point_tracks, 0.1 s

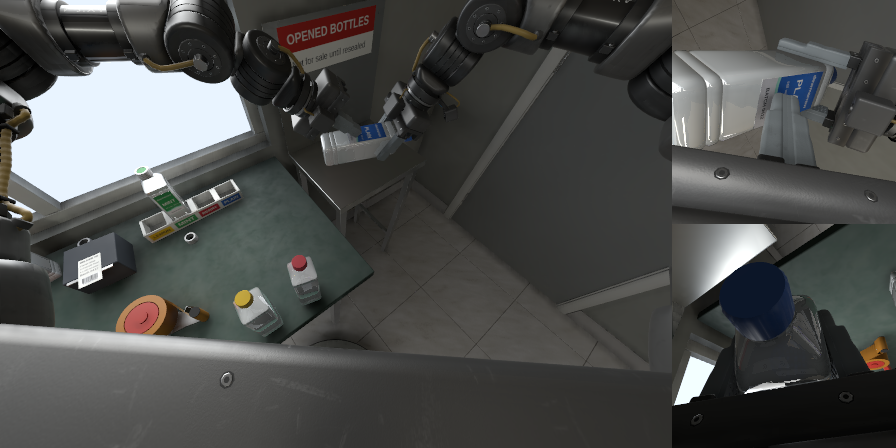R 102 -185 541, -44 47 76, 19 88 -43, 53. L 39 -199 485, 74 16 65, 65 -44 -62, 0. Base. Camera 1425, 0 -56 -83
0: (414.3, 99.5, 0.450)
1: (374.2, 133.2, 0.557)
2: (382.6, 156.1, 0.525)
10: (306.8, 99.4, 0.407)
11: (356.7, 125.3, 0.479)
12: (350.1, 131.9, 0.492)
base: (0.000, 0.000, 0.000)

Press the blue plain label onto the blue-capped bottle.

0: (415.9, 98.2, 0.447)
1: (375.1, 133.5, 0.551)
2: (382.4, 153.4, 0.524)
10: (306.7, 96.5, 0.402)
11: (357.0, 123.2, 0.474)
12: (350.2, 130.0, 0.487)
